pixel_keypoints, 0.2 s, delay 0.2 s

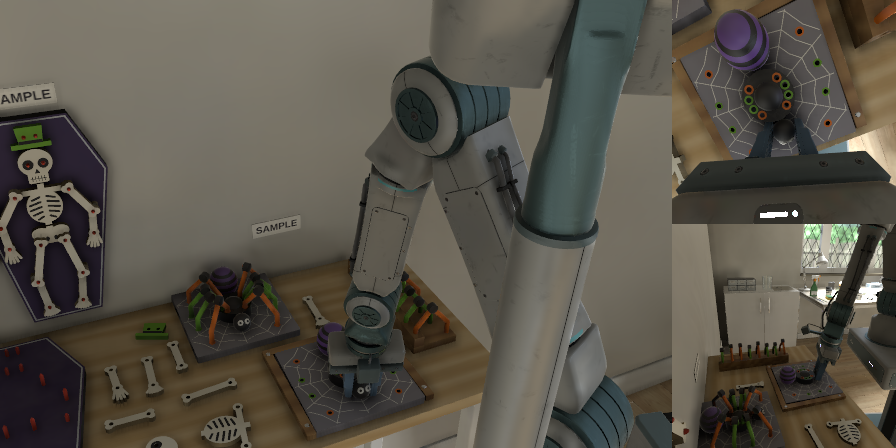R 39 262 1137, -5 73 69, 99 -3 11, 29. Base. Camera 846, 2 -85 -52

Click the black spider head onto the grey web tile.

R530674501504743500541740501 B500500500
